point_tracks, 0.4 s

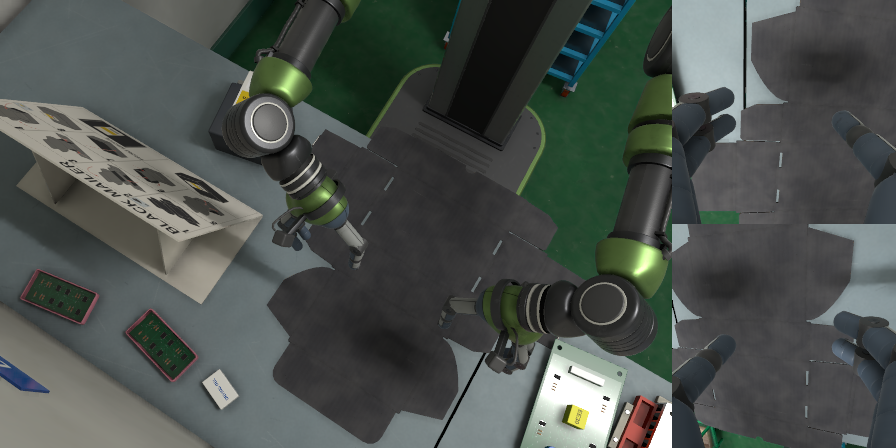R -14 38 879, 10 60 80, -85 -36 38, 77, tips 0 -48 146, 12 46 147, -12 46 147. L 200 168 846, -22 47 85, -83 -55 8, 76, tips 0 47 145, 12 -46 147, -12 -46 147. Base. Camera 1812, 1 -32 -95
0: (315.3, 197.7, 0.783)
1: (353.3, 260.4, 0.861)
2: (298.8, 236.1, 0.897)
3: (0.000, -0.048, 0.146)
4: (0.012, 0.046, 0.147)
5: (-0.012, 0.046, 0.147)
10: (513.3, 310.7, 0.744)
11: (444.8, 320.2, 0.850)
12: (501.6, 357.9, 0.842)
13: (0.000, 0.047, 0.145)
14: (0.012, -0.046, 0.147)
15: (-0.012, -0.046, 0.147)
base: (0.000, 0.000, 0.000)

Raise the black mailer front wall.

0: (315.7, 203.6, 0.807)
1: (352.8, 264.2, 0.884)
2: (299.4, 240.2, 0.921)
10: (507.7, 313.6, 0.767)
11: (441.6, 322.5, 0.873)
12: (497.0, 359.2, 0.865)
13: (0.000, 0.048, 0.145)
14: (0.012, -0.047, 0.147)
15: (-0.012, -0.047, 0.147)
